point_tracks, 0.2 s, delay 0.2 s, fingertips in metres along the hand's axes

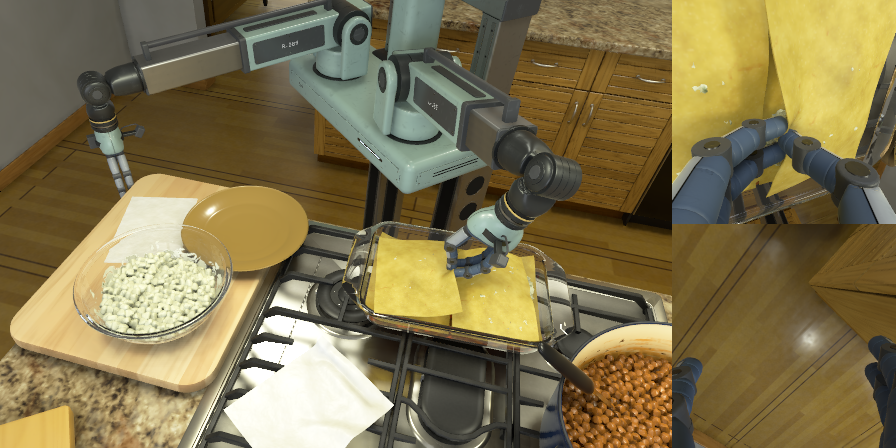R -544 -119 1308, -4 74 68, 50 60 -62, 126, tips 0 -75 146, 12 74 147, -12 74 147. L 213 72 921, -40 57 71, -89 -43 -16, 0, tips 0 4 146, 12 -5 148, -12 -6 146. Camera 1714, 4 -74 -67
0: (107.5, 135.3, 1.227)
1: (112.8, 160.6, 1.353)
2: (126.9, 192.0, 1.262)
3 thumb: (0.000, -0.075, 0.146)
4 index: (0.012, 0.074, 0.147)
5 middle: (-0.012, 0.074, 0.147)
10: (497.4, 225.0, 0.835)
11: (450.2, 261.3, 0.919)
12: (459.8, 265.9, 0.922)
13 thumb: (0.000, 0.004, 0.146)
14 index: (0.012, -0.005, 0.148)
15 middle: (-0.012, -0.006, 0.146)

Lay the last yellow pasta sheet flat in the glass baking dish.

0: (107.5, 135.4, 1.227)
1: (112.7, 160.6, 1.353)
2: (126.8, 192.1, 1.262)
10: (499.6, 224.9, 0.834)
11: (452.3, 261.3, 0.918)
12: (461.9, 265.9, 0.921)
13 thumb: (0.000, 0.013, 0.145)
14 index: (0.012, -0.014, 0.147)
15 middle: (-0.012, -0.015, 0.146)
